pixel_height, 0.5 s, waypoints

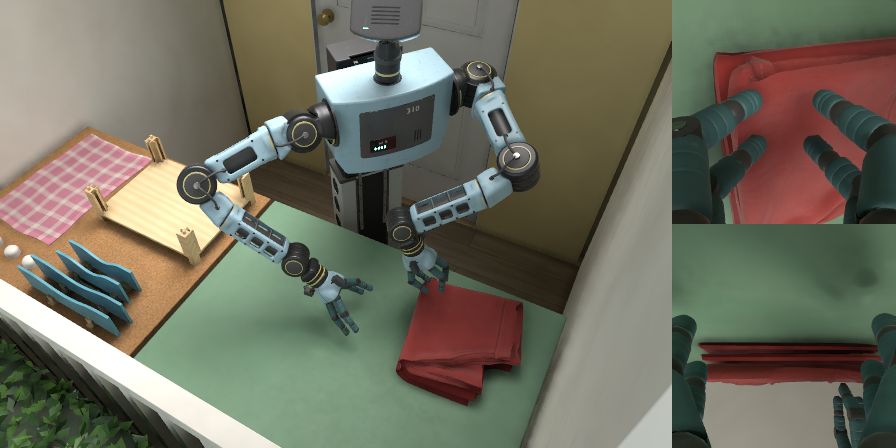R -15 1235 818, 67 70 -22, 31 0 95, 112, tips 19 -66 131, 19 66 131, -19 66 131, -19 -66 131. L 189 1195 865, 41 90 -14, 86 -43 -27, 33, tips 19 27 133, 19 -22 132, -19 -20 132, -19 23 133. Base. Camera 1282, -4 74 67, 100 6 0

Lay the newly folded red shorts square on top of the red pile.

R356308046500500500499t500501500i500500500m500500500r500500500 L430268130500500500536t500516498i500479499m500478499r500520498 B500500500
